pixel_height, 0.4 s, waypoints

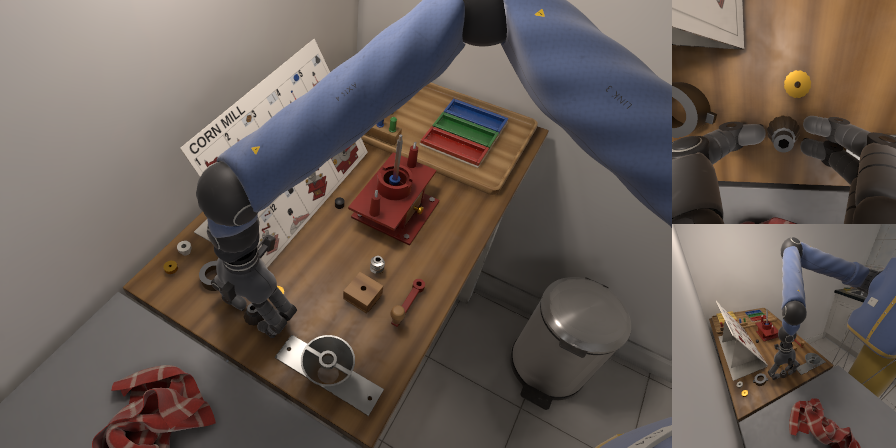R -152 869 493, 1 100 0, 84 -1 -54, 43, tips 0 -34 159, 15 32 160, -15 32 161. Base. Camera 873, 0 77 64, 100 0 0

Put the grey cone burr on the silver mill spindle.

R254313004500500500487t500505500i500493500m500491500 B500500500
